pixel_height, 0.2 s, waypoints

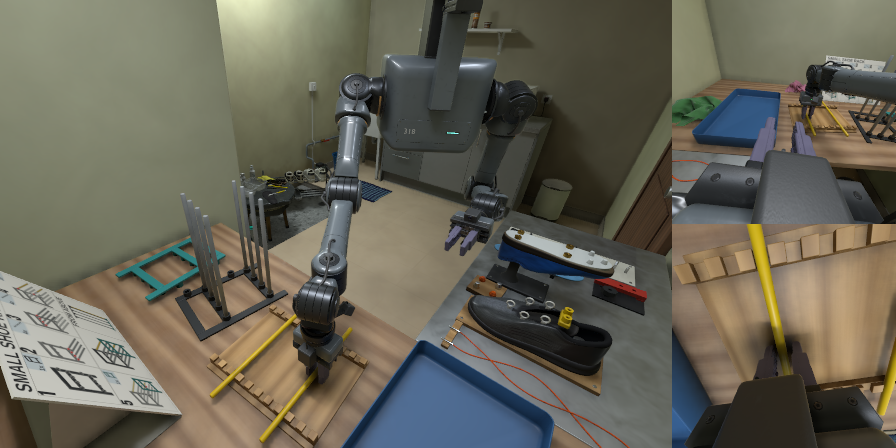R -21 626 418, 0 100 0, -83 0 56, 24. L 305 414 612, -63 14 -76, -76 9 65, 26. Base. Camera 644, 2 51 86, 100 -3 0

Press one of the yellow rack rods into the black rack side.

R317371018500500500476 L455245230 B500500500
